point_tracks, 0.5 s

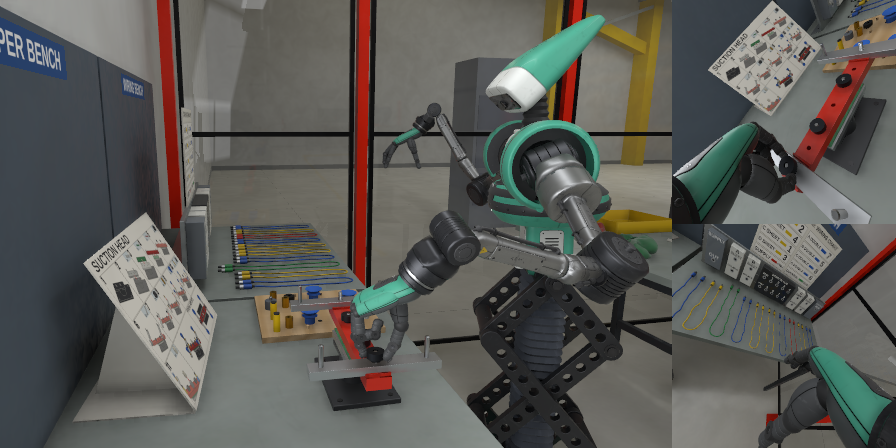R 239 -212 1810, -1 98 21, -98 -4 17, 96, tips 15 -12 123, 21 106 124, 4 106 125, -13 107 122, -28 104 102. L 62 197 775, -3 98 21, 95 9 -29, 11, tips 15 -29 124, 15 -66 126, 7 -44 70, -10 -42 61, -22 -40 56. Base. Camera 463, 1 -98 -20
0: (402.4, 130.4, 1.785)
1: (417.5, 164.6, 1.800)
2: (385.1, 163.8, 1.820)
3: (0.015, -0.012, 0.123)
4: (0.021, 0.106, 0.124)
5: (0.004, 0.106, 0.125)
6: (-0.013, 0.107, 0.122)
7: (-0.028, 0.104, 0.102)
10: (378.8, 276.0, 0.750)
11: (385.0, 352.0, 0.770)
12: (365.4, 348.7, 0.779)
13: (0.015, -0.029, 0.124)
14: (0.015, -0.066, 0.126)
15: (0.007, -0.044, 0.070)
16: (-0.010, -0.042, 0.061)
17: (-0.022, -0.040, 0.056)
base: (0.000, 0.000, 0.000)

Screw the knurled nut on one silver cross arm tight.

10: (378.9, 276.1, 0.749)
11: (381.6, 351.5, 0.771)
12: (369.0, 349.3, 0.777)
13: (0.010, -0.043, 0.121)
14: (0.022, -0.052, 0.122)
16: (-0.010, -0.042, 0.062)
17: (-0.021, -0.040, 0.055)
